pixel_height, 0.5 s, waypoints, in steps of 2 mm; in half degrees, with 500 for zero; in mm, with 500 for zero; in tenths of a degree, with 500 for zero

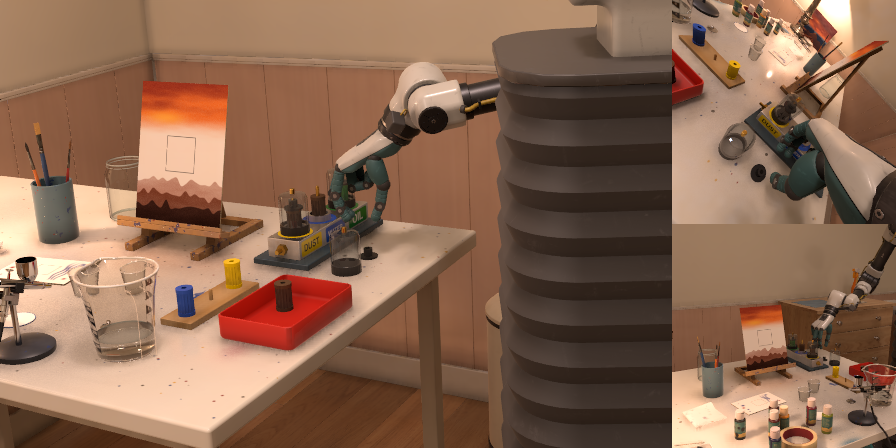R 8 536 1705, 0 100 0, -95 0 31, 30, tips 15 25 124, 24 70 125, 6 69 125, -10 40 62, -21 39 56. Base. Camera 1338, -2 31 95, 100 6 0

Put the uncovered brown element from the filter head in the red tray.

R314156440500485499499t500500499i500499500m500500500r500500504l501500504 B500500500
